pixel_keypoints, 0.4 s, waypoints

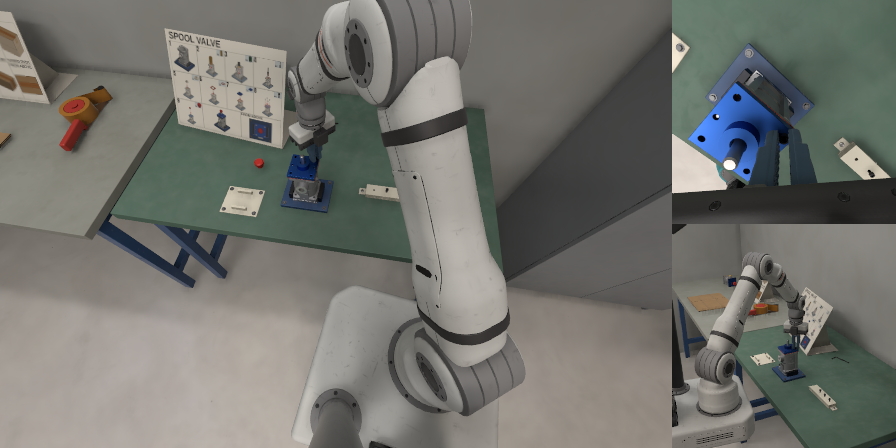R -58 -192 794, 1 48 88, 78 -55 29, 9. Camera 767, 0 -47 -88

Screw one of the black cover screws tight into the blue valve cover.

R475347501474404495483389507
